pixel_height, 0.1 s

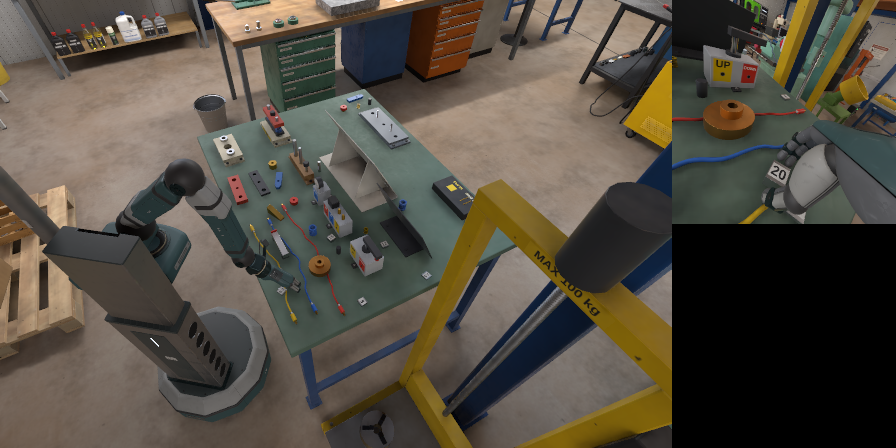R -177 1205 703, 16 95 27, 85 0 -52, 43, tips 15 18 124, 21 76 125, 4 76 125. Base. Camera 1226, 0 77 63, 100 0 0

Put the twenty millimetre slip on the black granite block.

R290282020500500500499t500500500i500500500m500500500 B500500500
